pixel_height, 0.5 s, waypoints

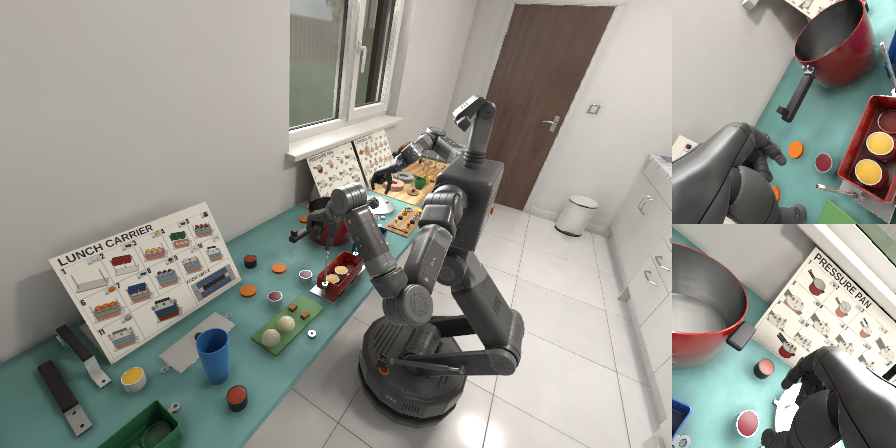R 252 570 1289, -1 100 0, -84 -1 54, 32, tips 15 14 125, 15 79 125, 6 44 74, -10 40 66, -21 40 59. L 5 534 783, -11 99 -6, 47 0 -88, 31, tips 15 -14 124, 15 -79 125, 7 -43 74, -10 -40 66, -21 -40 59. Base. Camera 764, 4 51 86, 100 -9 0

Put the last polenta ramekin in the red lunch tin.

R379189193500500500499t500500500i500499500m500500500r500500500l500500500 L305268147503485495501t500500500i500500500m500500500l500501500 B500500500
